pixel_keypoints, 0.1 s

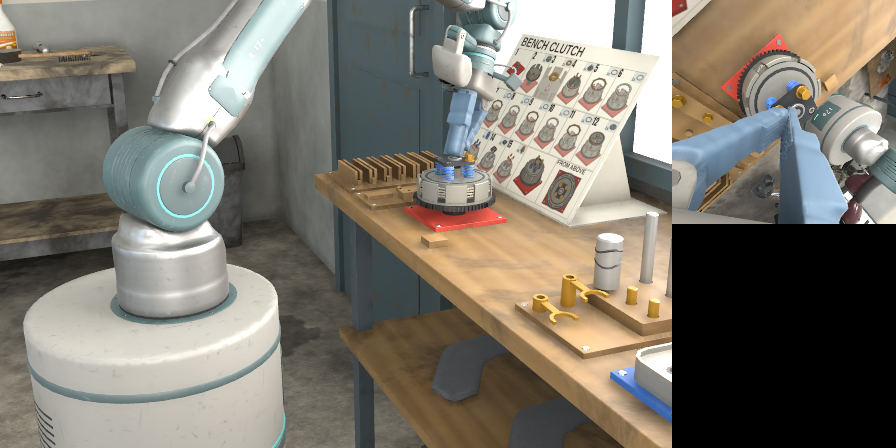R 202 -125 1430, -23 97 -4, -54 -16 -83, 0. Base. Camera 437, -3 -95 -31

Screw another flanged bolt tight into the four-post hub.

R634290501621395505613388496 B500500500
